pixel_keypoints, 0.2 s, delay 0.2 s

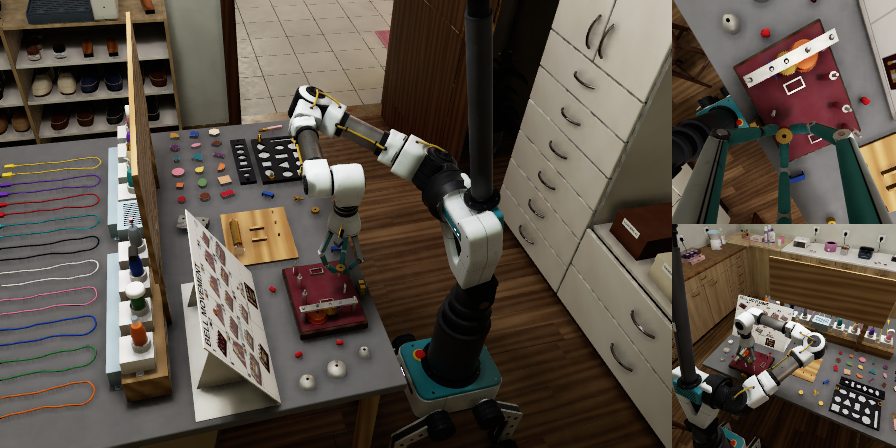R 12 117 1566, -5 74 67, -75 -47 46, 18, tips 0 -15 199, 13 8 199, -13 8 199. Base. Camera 1228, 6 -74 -67

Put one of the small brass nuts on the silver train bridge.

R516533466517584473508583462t500511497i485491495m516491494 B500500500
